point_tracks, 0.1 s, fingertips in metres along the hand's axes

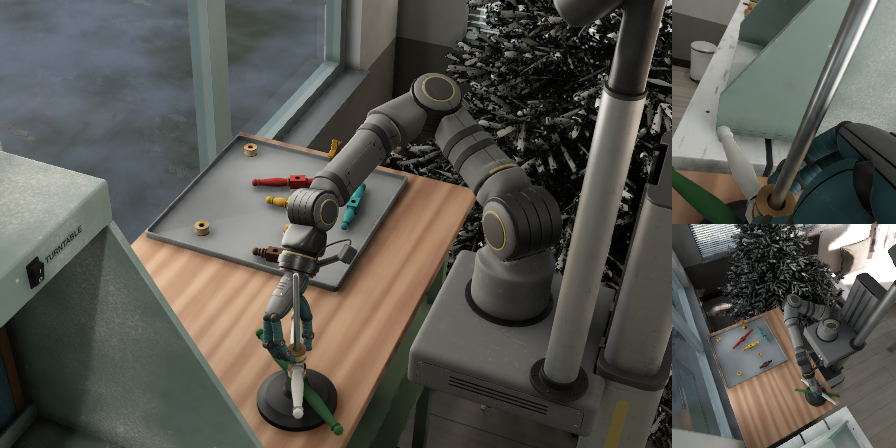R -59 192 1465, 27 93 24, -77 36 -52, 23, tips 12 21 104, 18 56 105, 3 57 106. Base. Camera 1149, 2 -80 -60
0: (273.7, 276.4, 1.436)
1: (307.1, 342.7, 1.476)
2: (285.0, 354.6, 1.454)
3 thumb: (0.012, 0.021, 0.104)
4 index: (0.018, 0.056, 0.105)
5 middle: (0.003, 0.057, 0.106)
base: (0.000, 0.000, 0.000)

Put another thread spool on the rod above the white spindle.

0: (274.2, 277.3, 1.437)
1: (308.1, 343.1, 1.478)
2: (284.7, 355.7, 1.454)
3 thumb: (0.012, 0.020, 0.104)
4 index: (0.018, 0.057, 0.105)
5 middle: (0.003, 0.059, 0.105)
